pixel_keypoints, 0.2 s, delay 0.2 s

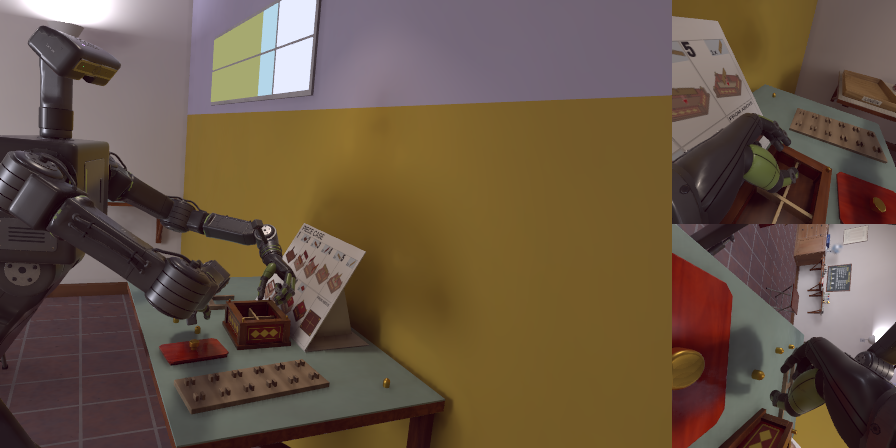R -367 241 1364, 13 61 78, -96 -13 26, 17, tips 15 24 124, 15 69 125, 6 44 75, -10 40 66, -21 39 60. L -176 194 1358, -32 77 -56, -92 -12 37, 34, tips 15 -22 125, 23 -71 126, 6 -71 126, -10 -40 66, -22 -39 60. Base. Camera 535, 10 -98 -15

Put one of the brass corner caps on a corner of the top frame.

R345611500368646500355642500t500500500i500500500m500500499r500500500l500500500 L450553500t500501500i500500500m500500500r500500500l500500500 B500500500
